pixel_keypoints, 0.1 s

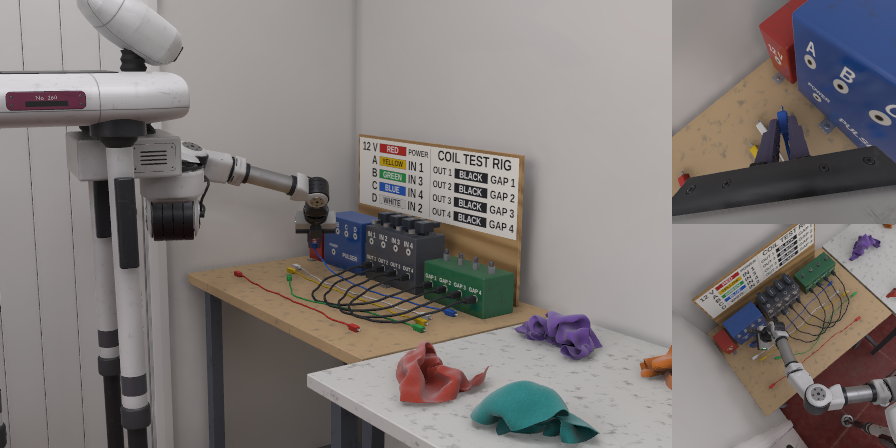R -62 55 2529, -5 63 78, 100 0 6, 13. Base. Camera 617, 0 -98 -19

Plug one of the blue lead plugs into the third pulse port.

R467463492465503493472503492 B500500500
